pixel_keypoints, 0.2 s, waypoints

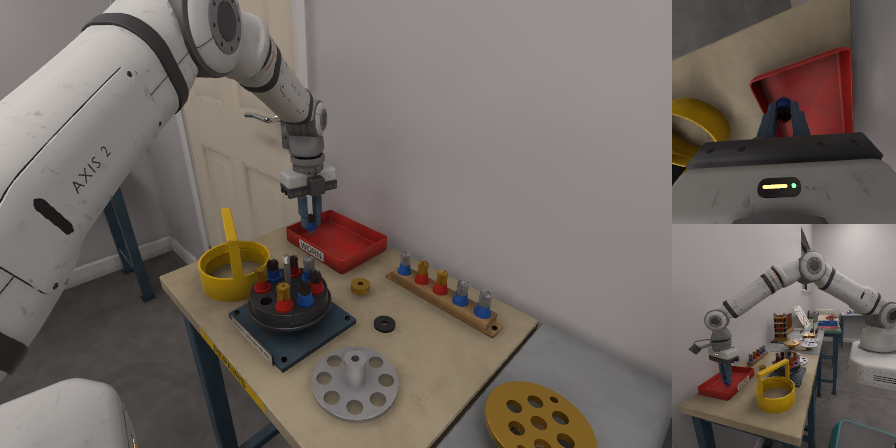R -56 -8 830, 1 88 47, 87 -24 42, 19. Base. Camera 1243, -1 -88 -47

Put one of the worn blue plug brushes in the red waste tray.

R472427516468504518481499514
